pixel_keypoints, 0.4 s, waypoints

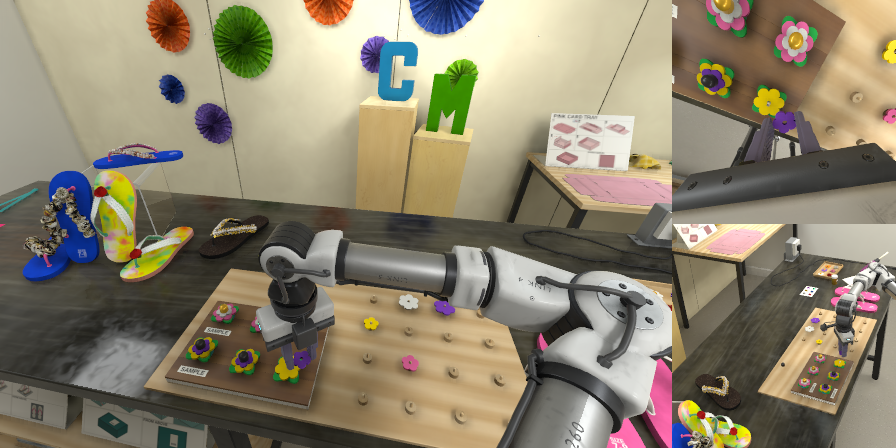R -61 227 518, 1 85 52, 89 -24 39, 30. Base. Camera 554, 0 -85 -53

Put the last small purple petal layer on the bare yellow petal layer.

R443626532438704535461690525 B500500500
